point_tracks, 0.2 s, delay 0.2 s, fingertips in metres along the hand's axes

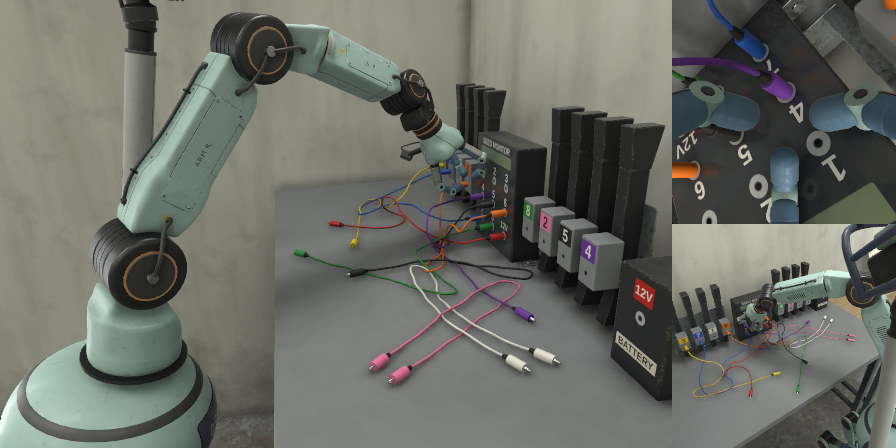R 288 -94 1154, 62 66 42, 67 -73 16, 33, tips 0 -24 132, 21 13 133, -20 12 133. Base. Camera 447, -6 -94 -33
0: (437.2, 139.9, 1.103)
1: (459.3, 188.5, 1.149)
2: (474.4, 171.3, 1.158)
3 thumb: (0.000, -0.024, 0.132)
4 index: (0.021, 0.013, 0.133)
5 middle: (-0.020, 0.012, 0.133)
base: (0.000, 0.000, 0.000)

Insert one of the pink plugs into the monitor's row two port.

0: (437.0, 138.6, 1.102)
1: (459.8, 186.6, 1.149)
2: (473.6, 170.9, 1.156)
3 thumb: (0.000, -0.014, 0.137)
